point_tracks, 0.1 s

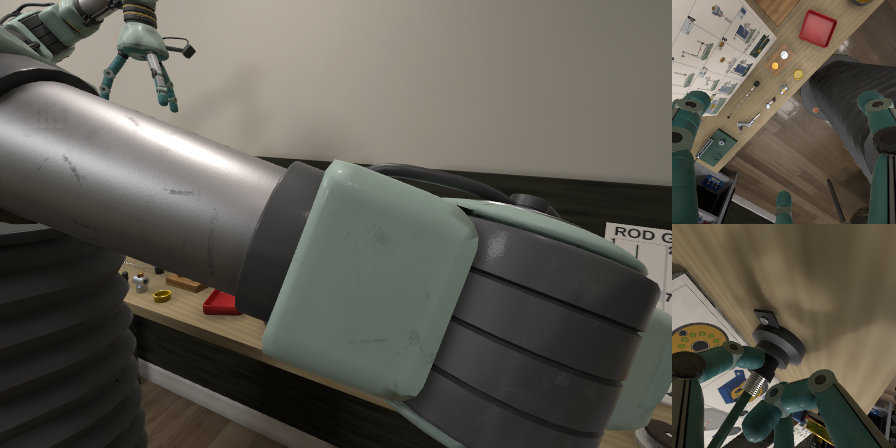R 225 239 506, -20 52 83, -92 20 -34, 37, tips 0 -28 136, -18 -10 95, -26 15 146. L -420 -274 668, -5 97 24, 76 20 -62, 142, tips 0 82 147, 71 -41 147, -71 -41 147. Base. Camera 378, 5 -97 -24
0: (517.4, 352.7, 0.407)
1: (480.0, 358.2, 0.516)
2: (454.4, 370.2, 0.497)
3: (0.000, -0.028, 0.136)
4: (-0.018, -0.010, 0.095)
5: (-0.026, 0.015, 0.146)
10: (141.7, 40.9, 0.639)
11: (161.8, 98.5, 0.618)
12: (134.6, 102.6, 0.718)
13: (0.000, 0.082, 0.147)
14: (0.071, -0.041, 0.147)
15: (-0.071, -0.041, 0.147)
base: (0.000, 0.000, 0.000)

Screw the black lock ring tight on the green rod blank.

0: (510.8, 336.7, 0.425)
1: (475.5, 353.7, 0.527)
2: (451.1, 363.9, 0.505)
3: (0.000, -0.028, 0.137)
5: (-0.026, 0.015, 0.147)
10: (143.0, 41.8, 0.642)
11: (163.0, 99.3, 0.621)
12: (135.7, 103.3, 0.721)
